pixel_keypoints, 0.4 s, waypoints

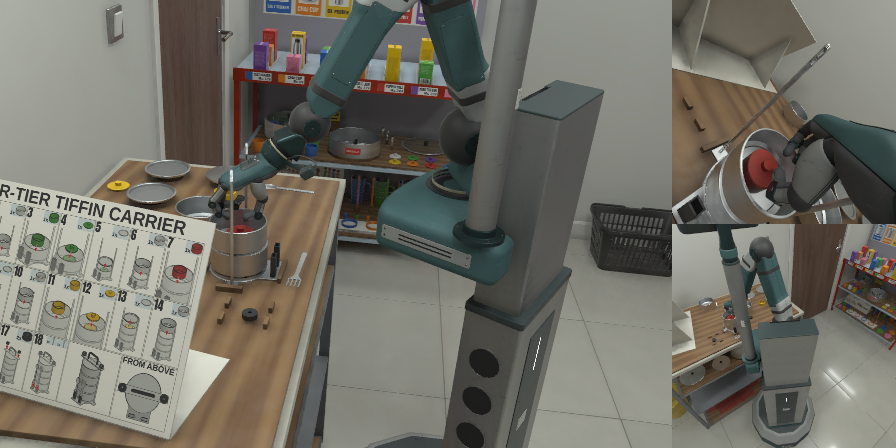R -191 -6 1348, -18 87 46, -96 -6 -27, 11, tips 17 29 108, 18 65 107, 7 43 74. Base. Camera 1620, 6 -89 -45

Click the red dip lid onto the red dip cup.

R403411496412497494393498495t500499498i500501500m500500500 B500500500
